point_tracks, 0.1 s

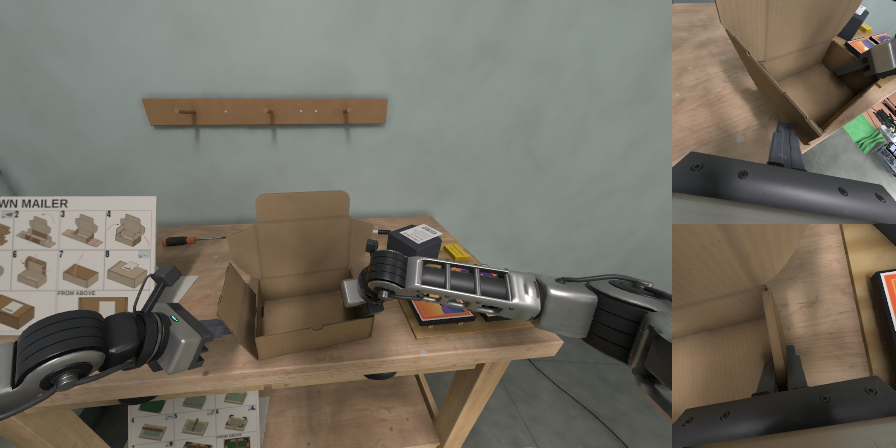R 53 185 554, -15 51 85, 97 -9 22, 9. L -199 189 426, 43 27 86, 83 26 -50, 0. Base. Camera 1330, 0 -88 -47
0: (371.1, 286.4, 0.452)
1: (351.2, 301.1, 0.551)
2: (362.7, 299.1, 0.557)
10: (155.6, 335.3, 0.323)
11: (230.4, 328.5, 0.421)
12: (224.0, 323.2, 0.431)
base: (0.000, 0.000, 0.000)

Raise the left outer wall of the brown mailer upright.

0: (365.2, 287.8, 0.456)
1: (348.0, 301.6, 0.555)
2: (355.8, 299.8, 0.560)
10: (153.3, 329.7, 0.307)
11: (226.4, 323.1, 0.411)
12: (218.5, 318.9, 0.419)
